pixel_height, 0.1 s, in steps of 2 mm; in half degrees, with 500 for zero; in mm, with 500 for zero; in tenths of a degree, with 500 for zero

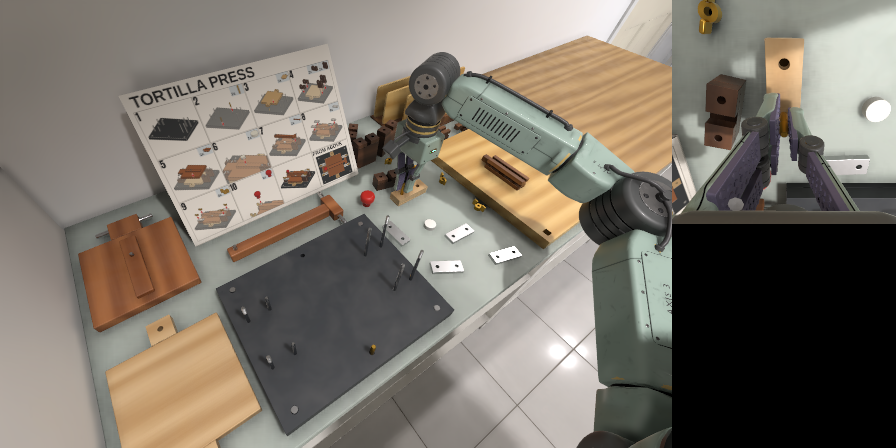R 177 515 542, 0 100 -1, 56 0 -83, 6. Base. Camera 1444, 2 78 63, 100 -3 0

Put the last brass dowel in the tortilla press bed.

R405177475500500500494
